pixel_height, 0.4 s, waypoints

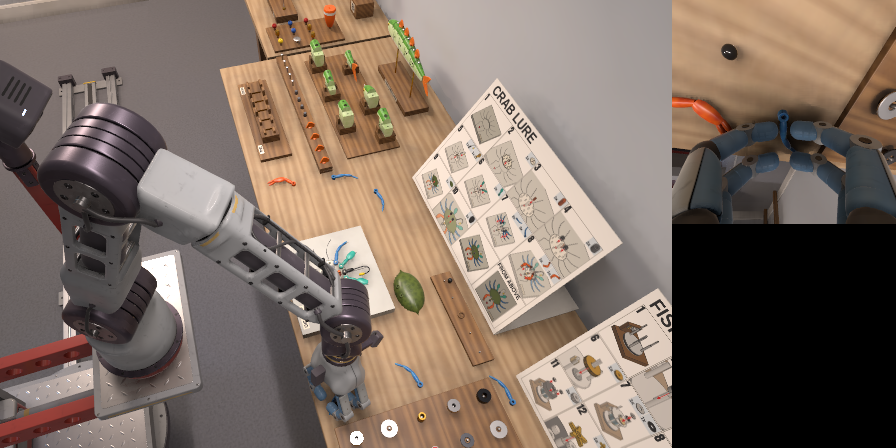R 3 925 266, -6 97 -22, 62 -14 -78, 11, tips 18 -13 131, 18 14 131, -18 13 131, -18 -13 131. Camera 929, 1 82 58, 100 -1 0

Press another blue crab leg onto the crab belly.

R333397003500500500489t500506500i500492500m500492500r500508500
